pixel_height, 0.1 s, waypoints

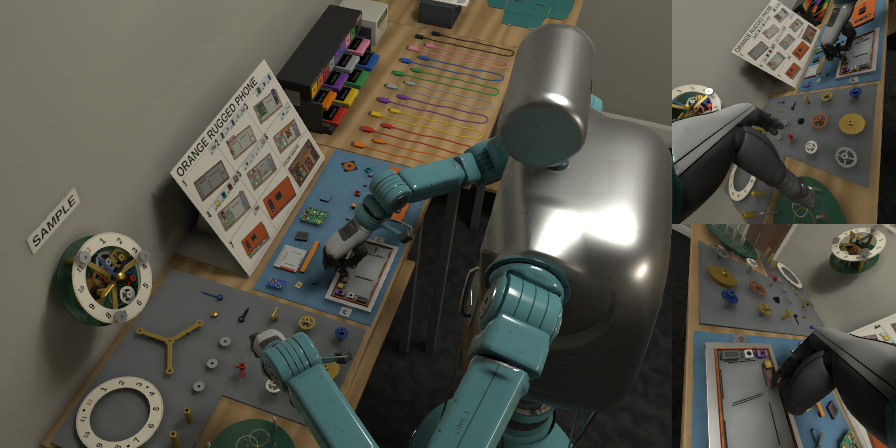R 2 1224 992, -3 100 -1, -93 -3 -36, 0, tips 22 44 81, 18 42 122, 6 44 74. L -110 1103 668, 0 100 0, 50 0 -87, 96, tips 15 12 123, 21 -106 124, 4 -106 125. Base. Camera 1253, -1 73 68, 100 1 0

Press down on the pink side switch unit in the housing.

R344278005501500497500t500500500i498510504m500500500 L277373150500500500500 B500500500
